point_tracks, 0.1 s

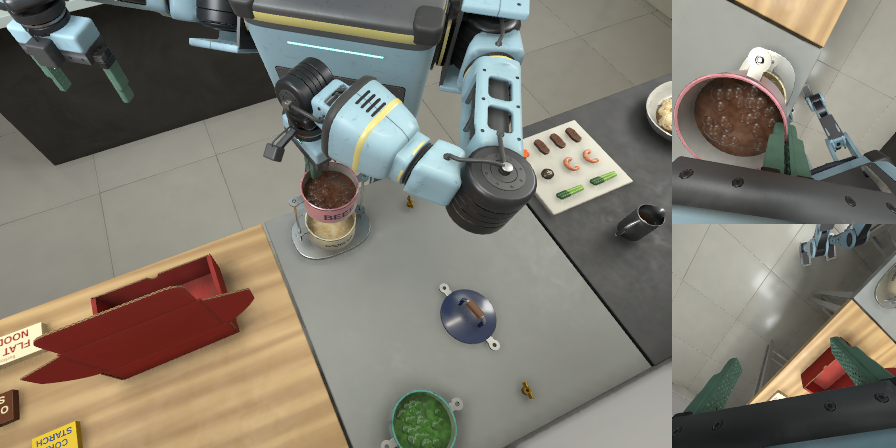R -411 -231 673, 1 48 88, 97 21 -12, 110. L -43 -107 789, 1 48 88, -57 -72 40, 3. Base. Camera 817, -1 -48 -88
0: (47.3, 21.1, 0.568)
1: (59.0, 80.6, 0.681)
2: (127.6, 93.1, 0.665)
10: (308.8, 127.5, 0.684)
11: (310.1, 165.3, 0.794)
12: (316.3, 172.8, 0.785)
base: (0.000, 0.000, 0.000)

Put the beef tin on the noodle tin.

0: (47.2, 20.9, 0.568)
1: (58.9, 80.4, 0.681)
2: (127.5, 93.0, 0.665)
10: (308.9, 130.8, 0.692)
11: (310.7, 168.4, 0.801)
12: (316.1, 175.0, 0.793)
